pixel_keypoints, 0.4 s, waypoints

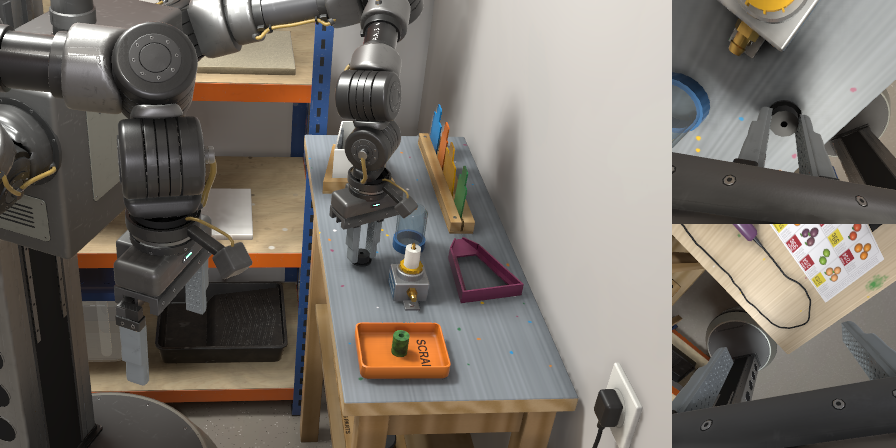R -171 113 956, -7 83 55, -35 50 -79, 110. L 43 46 1565, -7 83 55, -86 23 -45, 25. Base. Camera 926, 7 -83 -55

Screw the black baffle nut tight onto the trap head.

R329519500 L555407459539510460555498461 B500500500
